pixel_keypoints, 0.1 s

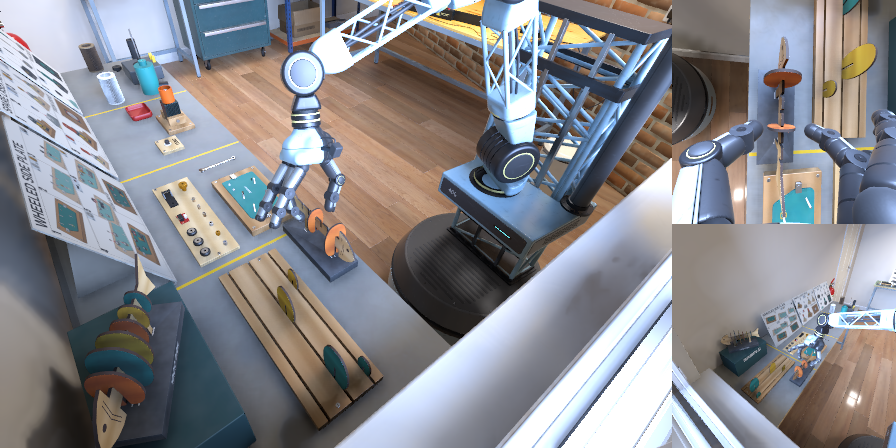R -48 -37 825, 7 93 37, -80 28 -54, 56, tips 0 -41 175, 30 115 164, 0 38 178, -30 116 164. Camera 1439, 2 -71 -71

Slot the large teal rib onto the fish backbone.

R473375460493453464460467459t500494500i500507495m500506500r500507494
